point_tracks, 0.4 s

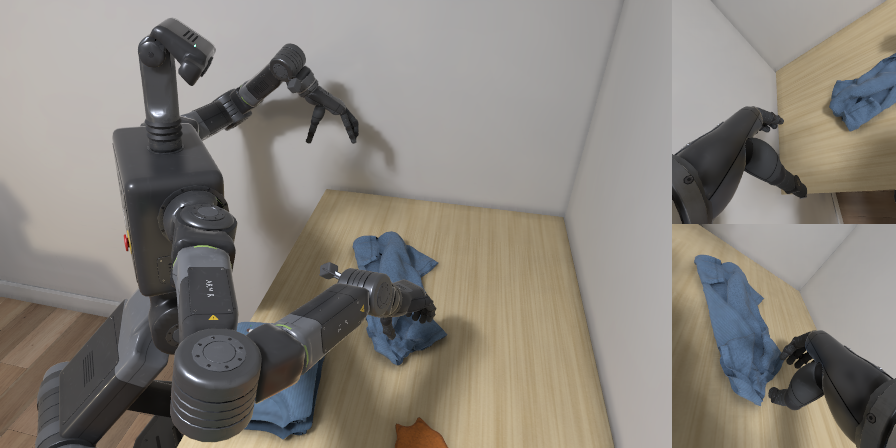R 128 194 994, 13 76 64, 66 -54 51, 47, tips 15 16 124, 21 78 125, 4 78 125, -13 79 122, -28 80 110. L -12 -225 1337, 1 84 54, -100 2 -2, 96, tips 15 12 123, 21 -106 124, 4 -106 125, -13 -107 122, -28 -104 102. Base. Camera 791, -1 -84 -54
0: (397.4, 279.8, 0.917)
1: (390.1, 333.3, 0.976)
2: (410.6, 311.1, 1.011)
3: (0.015, 0.016, 0.124)
4: (0.021, 0.078, 0.125)
5: (0.004, 0.078, 0.125)
6: (-0.013, 0.079, 0.122)
7: (-0.028, 0.080, 0.110)
10: (329.9, 93.0, 1.273)
11: (308.4, 138.1, 1.336)
12: (352.4, 137.3, 1.338)
13: (0.015, 0.012, 0.123)
14: (0.021, -0.106, 0.124)
15: (0.004, -0.106, 0.125)
16: (-0.013, -0.107, 0.122)
17: (-0.028, -0.104, 0.102)
base: (0.000, 0.000, 0.000)

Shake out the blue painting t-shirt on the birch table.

0: (406.2, 264.7, 0.915)
1: (397.5, 319.7, 0.973)
2: (418.0, 298.2, 1.009)
3: (0.015, 0.015, 0.125)
5: (0.004, 0.078, 0.126)
7: (-0.028, 0.080, 0.109)
10: (332.6, 99.1, 1.269)
11: (315.8, 144.6, 1.329)
12: (350.9, 142.6, 1.337)
13: (0.015, -0.004, 0.124)
14: (0.021, -0.089, 0.126)
15: (0.004, -0.090, 0.125)
16: (-0.012, -0.090, 0.122)
17: (-0.028, -0.095, 0.106)
